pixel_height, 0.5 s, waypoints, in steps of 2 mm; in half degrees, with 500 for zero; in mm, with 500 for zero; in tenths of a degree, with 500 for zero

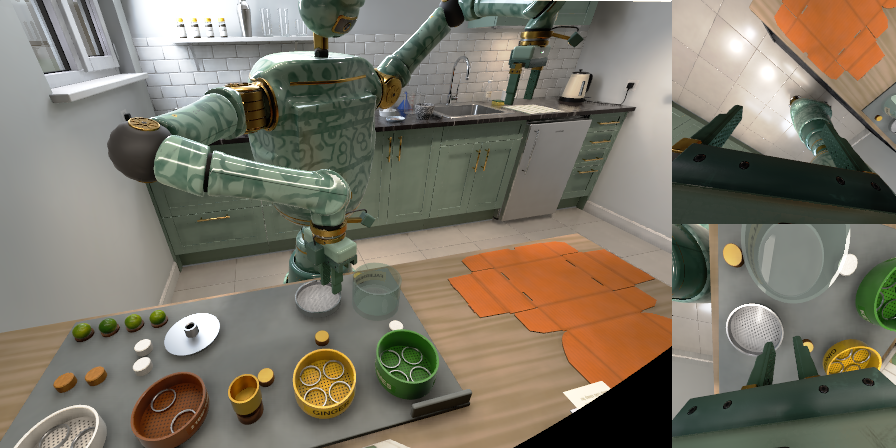R -18 436 488, 1 100 0, 64 -1 -77, 26. L 497 134 884, 0 100 0, -76 0 -64, 110. Base. Camera 1366, -1 51 86, 100 2 0

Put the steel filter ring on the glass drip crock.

R331306428 L519096616 B500500500
